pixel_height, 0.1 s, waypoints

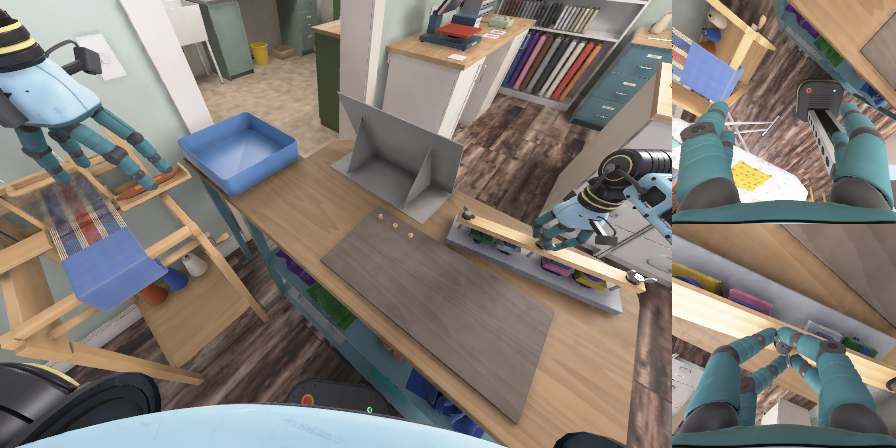R 526 479 328, 0 100 0, -99 0 13, 0, tips 17 -14 131, 19 1 129, -19 14 132, -19 -1 129. L -325 215 270, 0 100 0, 99 0 -11, 112, tips 19 66 131, 19 -66 131, -19 -66 131, -19 66 131. Base. Camera 578, 0 78 62, 100 0 0

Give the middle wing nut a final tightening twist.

R546239099500497500500t500498500i500502500m500502500r500498500 L111169363 B500500500
